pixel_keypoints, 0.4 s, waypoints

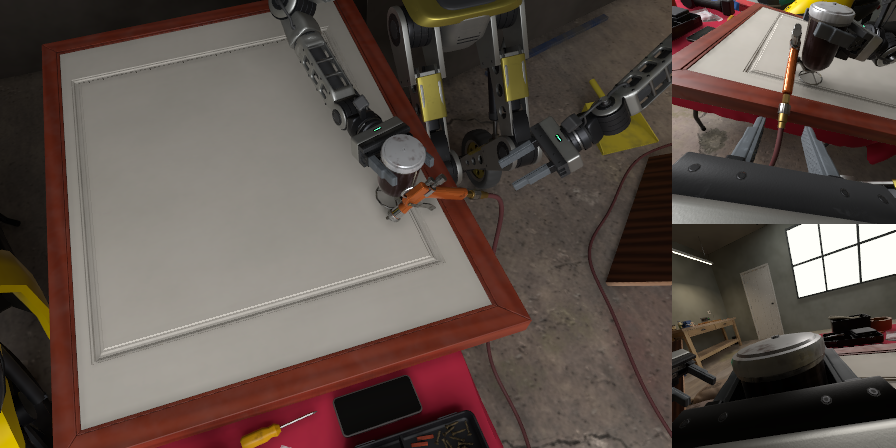R 139 -104 1062, 53 62 -58, -85 44 -30, 75. L 355 -103 1139, -82 50 28, -30 -79 54, 50. Camera 992, -1 -56 -83

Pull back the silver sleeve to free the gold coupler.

R536374509590407506554435509 L703396517643426515659463516
